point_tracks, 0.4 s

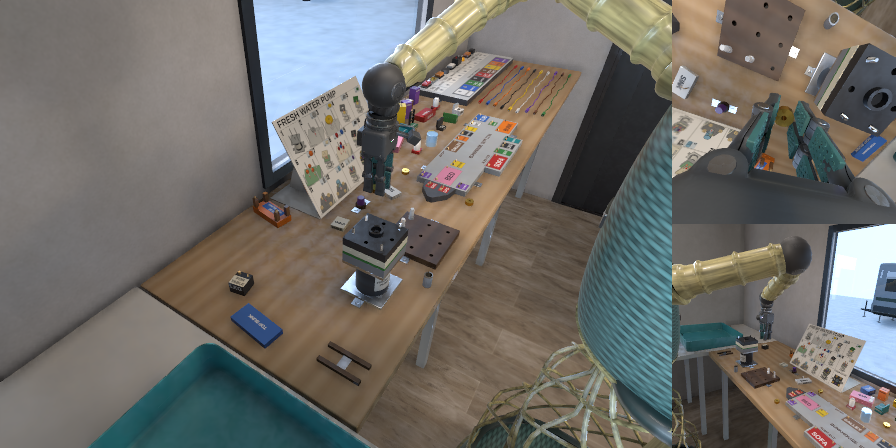R 96 -95 975, 0 78 63, -47 56 -68, 22. Base. Camera 744, 0 -78 -63
0: (379.4, 135.5, 0.900)
1: (379.8, 177.9, 0.989)
2: (372.5, 186.6, 0.961)
base: (0.000, 0.000, 0.000)

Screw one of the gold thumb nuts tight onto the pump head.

0: (385.4, 146.9, 0.813)
1: (379.0, 193.4, 0.899)
2: (384.0, 201.6, 0.876)
